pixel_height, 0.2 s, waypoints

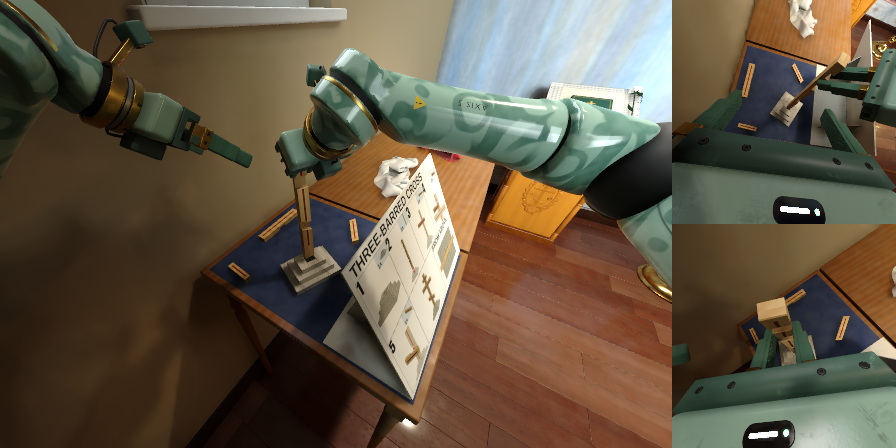R -64 217 402, -40 69 60, 83 0 56, 23. L -189 170 369, 43 71 57, 84 -8 -54, 110. Base. Camera 524, 0 66 75, 100 0 0

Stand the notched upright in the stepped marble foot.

R301171299500500500477 L217151354 B500500500
